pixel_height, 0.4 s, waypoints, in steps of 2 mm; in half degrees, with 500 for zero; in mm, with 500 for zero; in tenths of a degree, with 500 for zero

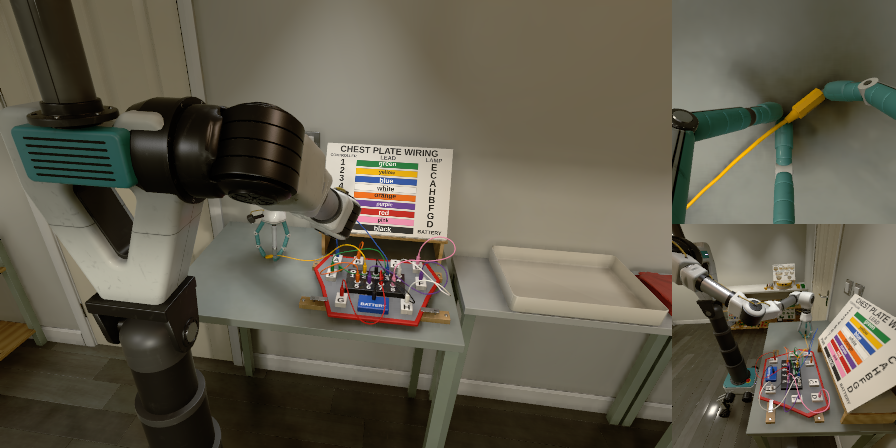R -198 684 1071, -4 100 1, -15 -2 99, 26, tips 0 -8 199, 37 22 200, -6 4 199. Base. Camera 1549, 1 46 89, 100 -2 0

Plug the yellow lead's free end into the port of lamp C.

R272253438512500530497t500502500i499499499m500500500 B500500500
